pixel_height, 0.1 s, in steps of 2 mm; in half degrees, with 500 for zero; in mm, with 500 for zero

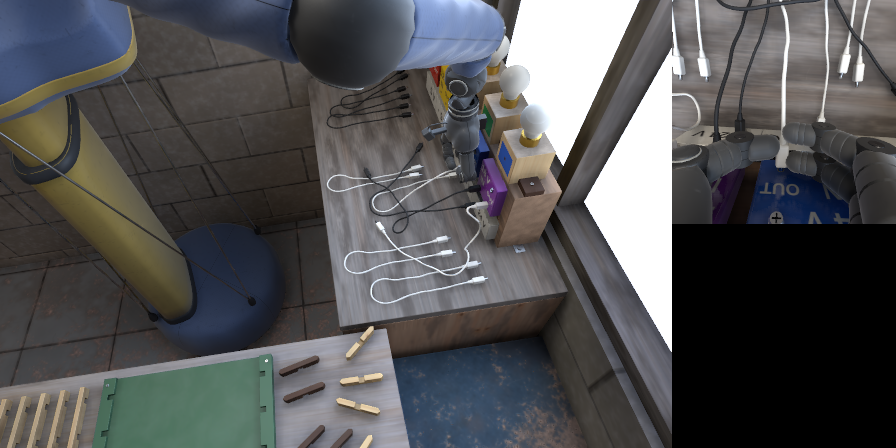R 211 802 715, 7 100 1, -13 0 99, 4, tips 0 -16 158, 15 8 159, -15 13 160. Camera 1683, -8 81 58, 100 10 0

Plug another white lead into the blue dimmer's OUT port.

R461168441500500500496t500517489i500487492m500486492
